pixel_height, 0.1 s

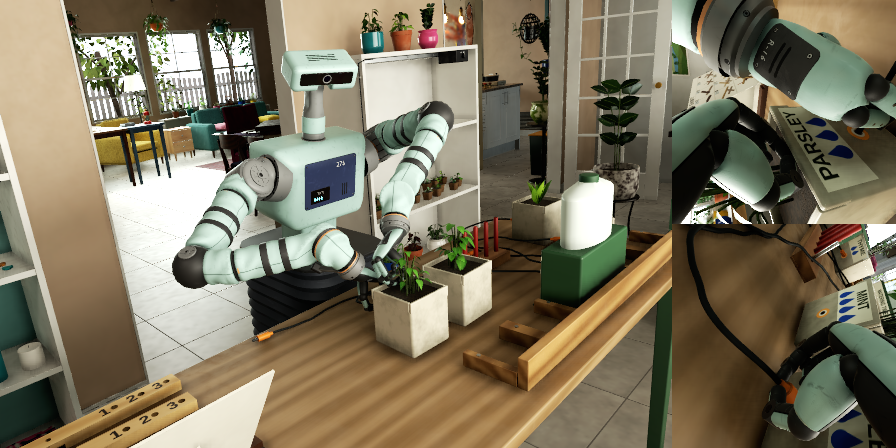R 48 527 1062, 14 97 -22, 85 0 53, 0, tips 14 28 91, 16 43 92, 5 38 53. L 89 449 1014, 36 83 -43, 77 0 64, 0, tips 15 -33 90, 16 -42 92, 5 -36 59. Base. Camera 564, -3 29 96, 100 9 0

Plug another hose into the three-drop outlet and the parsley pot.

R379310036t501505498i501495497m499500500 L398285113500500500500t501496498i501505497m500500498 B500500500
